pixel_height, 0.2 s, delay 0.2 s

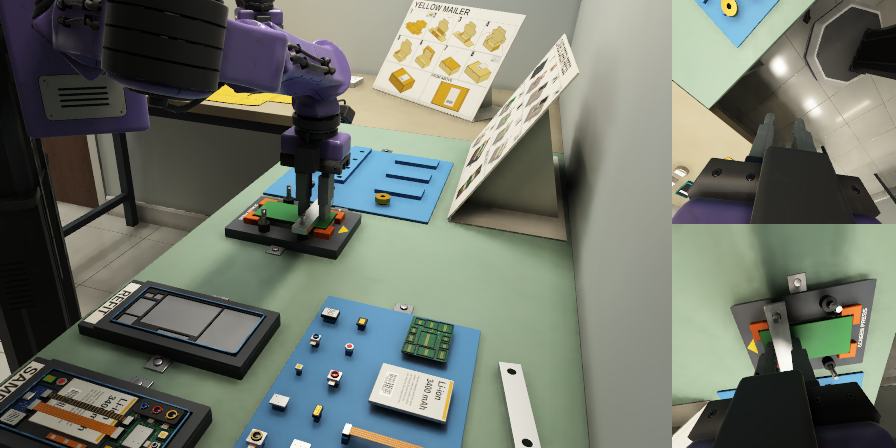R -20 373 771, 0 100 0, -95 0 32, 23. L -158 255 1233, 0 100 0, -94 0 -35, 28. Base. Camera 411, 2 46 89, 100 -4 0

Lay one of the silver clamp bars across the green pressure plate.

R314208038500500500513 L259067156500500500500 B500500500
